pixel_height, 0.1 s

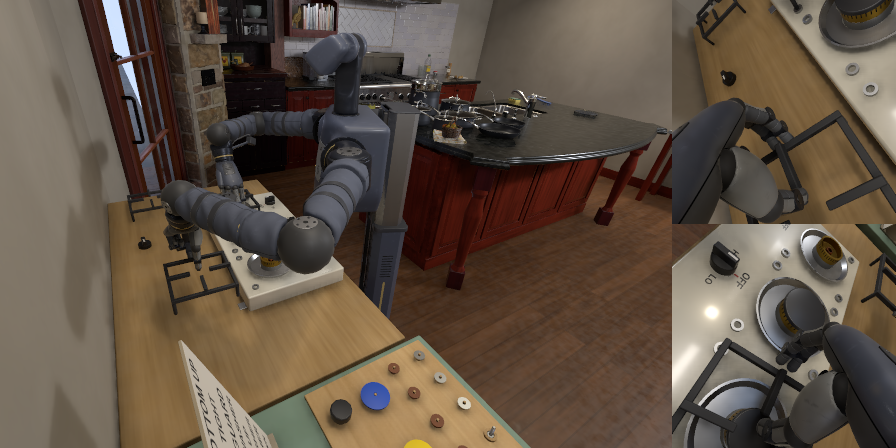R -308 535 1050, -7 99 16, 49 17 -85, 58, tips 15 9 125, 24 82 125, 7 82 125, -10 42 57, -22 41 51. L -326 532 708, 7 99 -13, 50 -15 -85, 47, tips 15 -15 125, 24 -77 125, 7 -77 125, -10 -41 58, -21 -41 53. Base. Camera 645, 3 50 87, 100 -5 0

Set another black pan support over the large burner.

R232193132499502500506t500497500i500505500m499505500r500499507l501498506 L205240134500500500485t503462489i497519496m499519494r500499498l500499498 B500500500
